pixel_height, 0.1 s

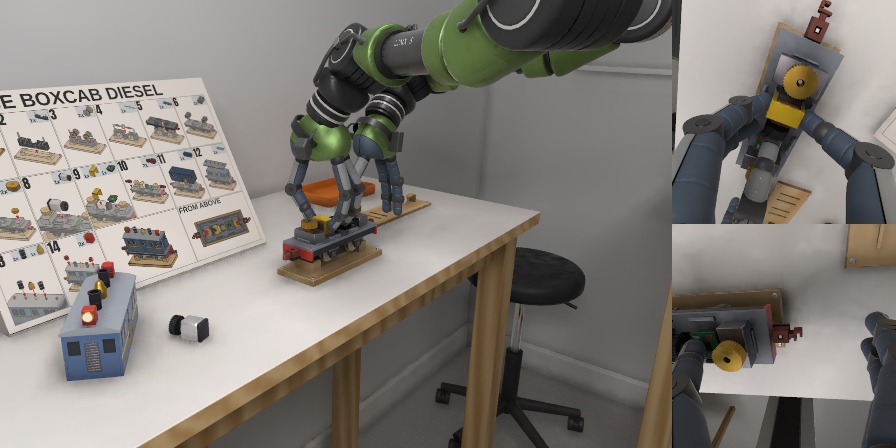R 58 284 938, -9 99 -9, 62 13 78, 126, tips 0 -77 144, 12 74 146, -12 74 146. L -13 269 851, 6 100 -4, -92 7 39, 26, tips 0 20 146, 12 -18 149, -12 -28 147. Base. Camera 351, 1 31 95, 100 -2 0

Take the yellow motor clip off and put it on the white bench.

R369213060503500497493t500518506i500500500m500500500 L322214083500500500485t500487495i500518494m500500500 B500500500
